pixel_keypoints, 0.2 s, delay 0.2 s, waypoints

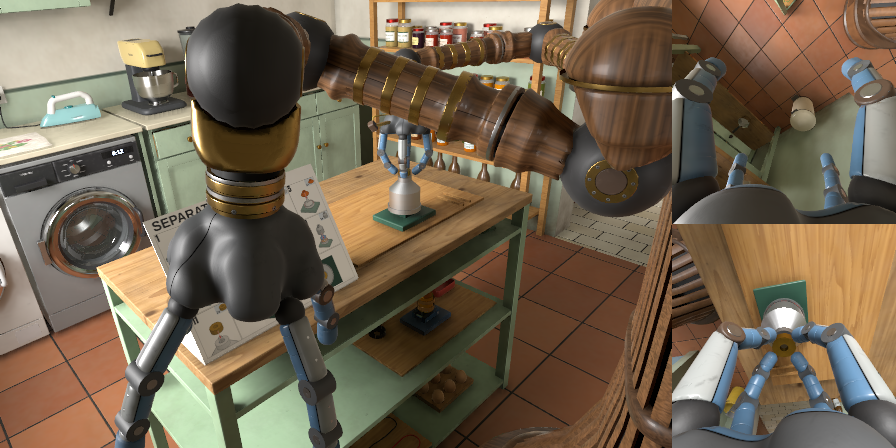R 195 -158 1429, 6 89 44, 21 -45 87, 37, tips 0 -29 179, 29 0 179, 0 28 179, -29 0 179. L -86 144 473, -9 89 44, 70 -26 67, 195, tips 0 110 179, 110 0 179, 0 -110 179, -110 0 179. Base. Camera 1491, -6 -89 -44

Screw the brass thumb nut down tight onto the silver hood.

R567354500575420500560410500t500497499i503500499m500503500r497500500 L410566500490659500299823500 B500500500
